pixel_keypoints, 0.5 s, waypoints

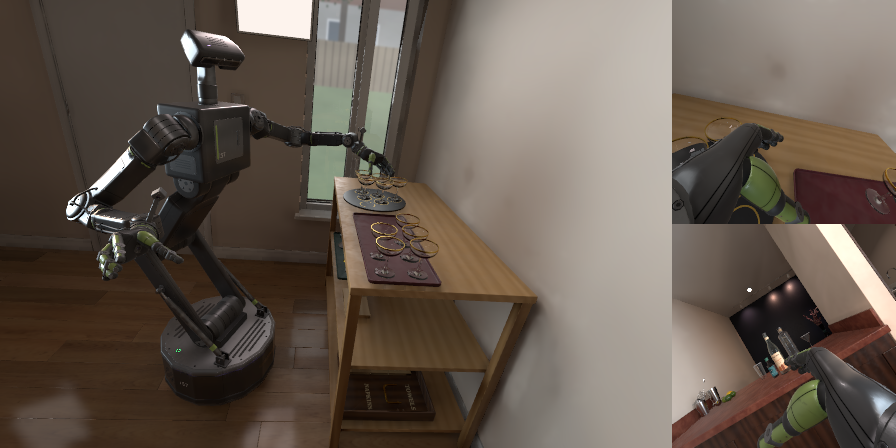R -361 70 616, 79 42 -44, -45 -8 -89, 96, tips 15 -12 123, 21 106 124, 4 106 125, -13 107 122, -28 104 102. L 211 -237 1459, 22 91 -36, -93 8 -37, 96, tips 15 12 123, 21 -105 124, 4 -106 125, -12 -107 121, -27 -102 104. Base. Camera 1386, 9 -90 -42

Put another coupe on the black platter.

R285514499 L537400406540437401559433424t500501500i500500500m499499501r500500500l499498499 B500500500
